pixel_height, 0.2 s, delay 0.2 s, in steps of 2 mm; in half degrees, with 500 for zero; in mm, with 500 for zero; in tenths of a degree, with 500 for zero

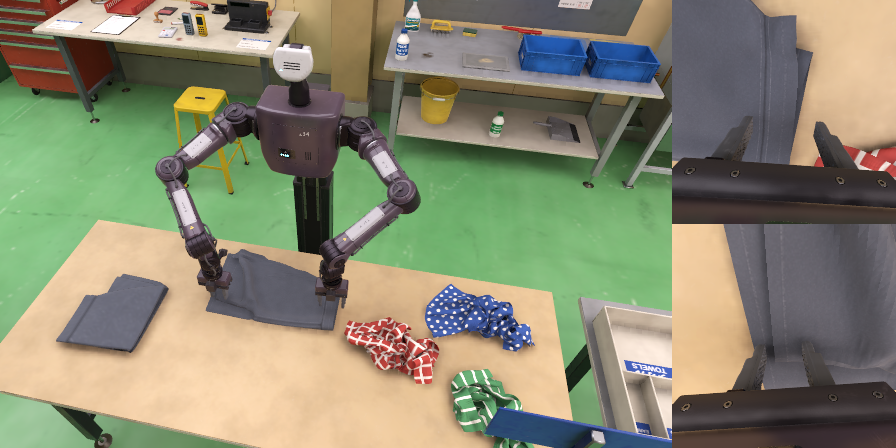R -417 1396 984, 0 100 0, 98 0 -19, 41. L 1 1372 932, 0 100 0, 99 0 -10, 70. Base. Camera 2217, 1 72 70, 100 -1 0

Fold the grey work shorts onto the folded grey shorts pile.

R219294409500500500490 L331302423 B500500500
